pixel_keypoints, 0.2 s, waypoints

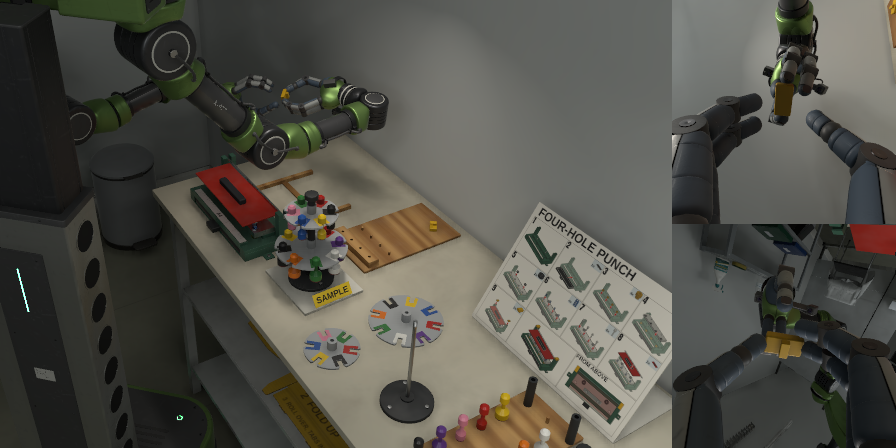R -121 -331 2102, -98 6 21, -5 87 -49, 28, tips 0 -25 145, 12 18 145, -12 23 146. L -171 -334 2113, 96 -1 -26, 19 72 67, 39, tips 0 29 146, 12 -28 147, -12 -28 147. Base. Camera 2038, 2 -81 -58

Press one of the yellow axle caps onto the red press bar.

R497303500453302498452317502t500505499i500501500m500492498 L400310498444319496439295499t500498500i500501500m500501500 B500500500
